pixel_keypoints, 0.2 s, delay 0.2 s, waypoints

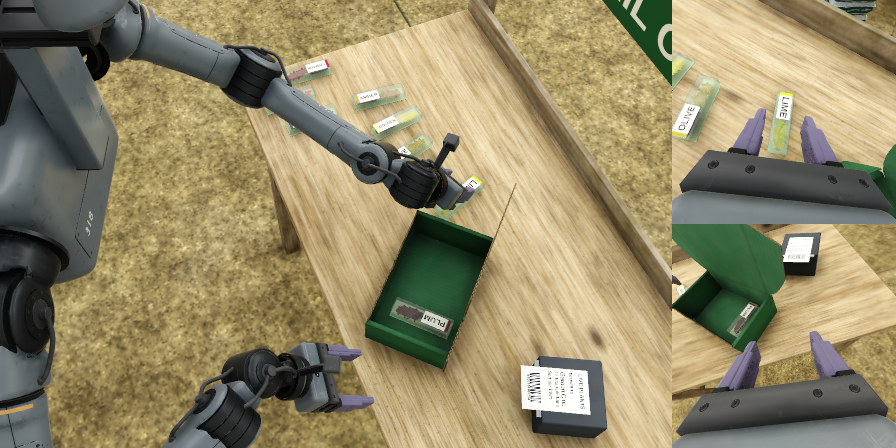R 34 251 1149, 74 16 66, 23 85 -47, 70. L 241 -79 1420, 51 -5 86, 68 64 -37, 50. Base. Camera 1289, -2 -48 -88

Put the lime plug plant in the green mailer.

R463726500513690500527769499 L604435520637450520615421518 B500500500
